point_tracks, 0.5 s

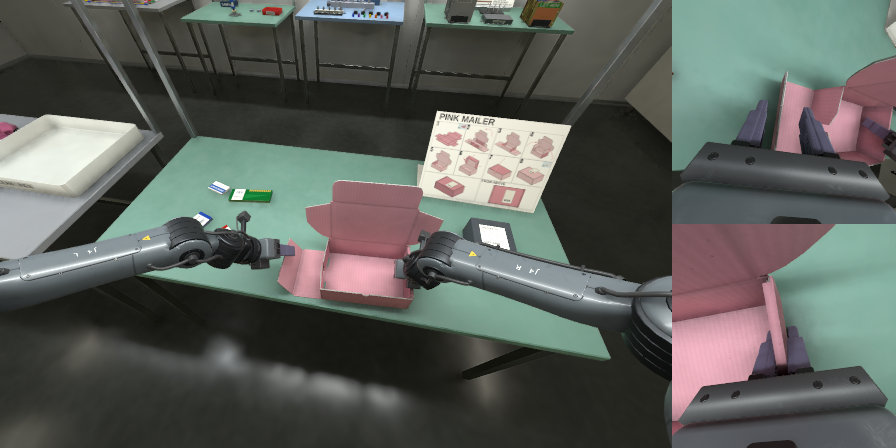R 210 141 755, 8 21 98, 99 8 -9, 15. L -152 82 730, 44 14 89, 89 -18 -42, 45. Base. Head 8 52. Camera 711, 0 -62 -79
0: (414.5, 269.3, 0.638)
1: (399.4, 269.8, 0.756)
2: (411.2, 271.0, 0.753)
10: (251.8, 249.3, 0.624)
11: (291.5, 249.9, 0.716)
12: (273.5, 252.9, 0.743)
base: (0.000, 0.000, 0.000)
head: (0.138, 0.909)

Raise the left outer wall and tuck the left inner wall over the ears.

0: (413.6, 274.0, 0.642)
1: (399.1, 272.1, 0.762)
2: (410.6, 273.2, 0.759)
10: (258.0, 256.9, 0.642)
11: (295.9, 256.5, 0.734)
12: (278.1, 259.2, 0.761)
